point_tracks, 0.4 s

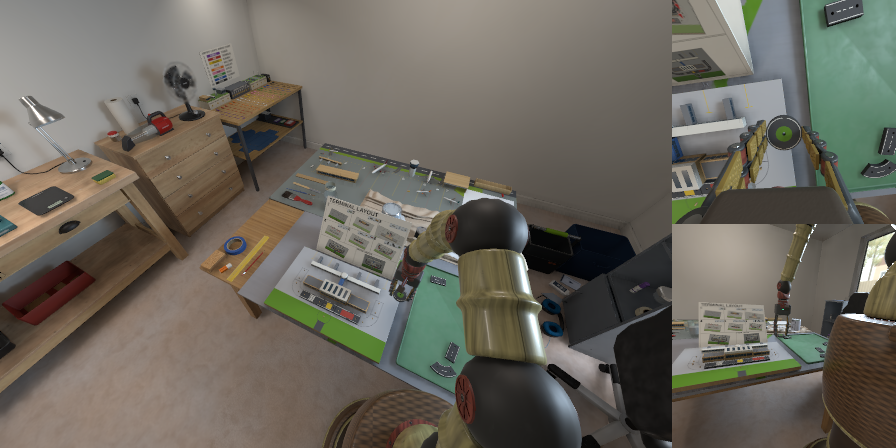R 270 288 991, 1 67 74, 85 38 -36, 56. Base. Camera 1048, 0 -68 -73
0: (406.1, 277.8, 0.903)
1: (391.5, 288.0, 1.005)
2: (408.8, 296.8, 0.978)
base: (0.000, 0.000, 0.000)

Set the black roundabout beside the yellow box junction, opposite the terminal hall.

0: (379.8, 282.4, 0.890)
1: (368.3, 293.0, 0.989)
2: (383.2, 300.5, 0.968)
